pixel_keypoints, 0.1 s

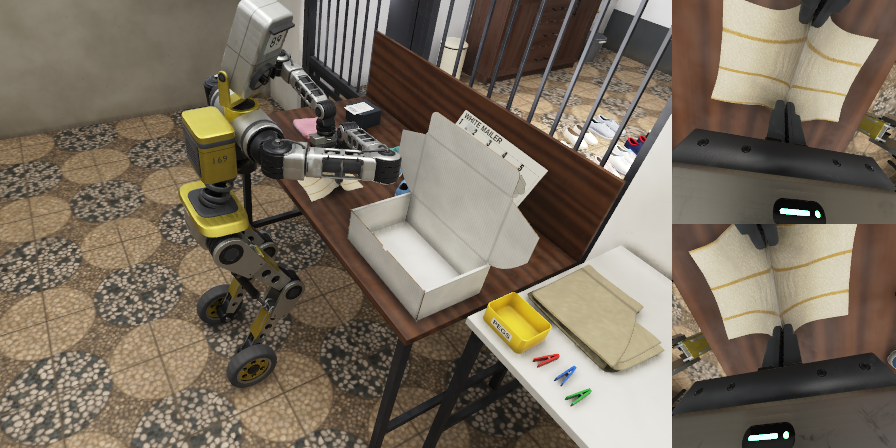R 11 -162 1717, -14 67 73, 87 -27 42, 3. L -38 -225 1788, -1 84 55, -87 27 -42, 2. Base. Camera 1824, 8 -76 -64

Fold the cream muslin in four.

R509388486502428488505426486 L490359486489405488492404486 B500500500
